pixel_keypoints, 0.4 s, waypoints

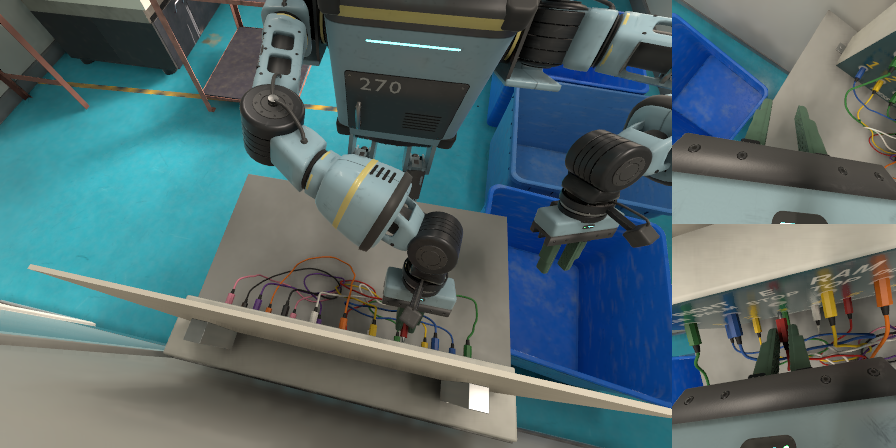R 131 188 574, -7 78 63, -98 -18 12, 13. L 402 73 561, 9 79 61, -99 14 -3, 30. Base. Camera 765, -3 -43 -90

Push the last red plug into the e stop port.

R582600485572662489562659487 L742478501703560501729555501 B500500500
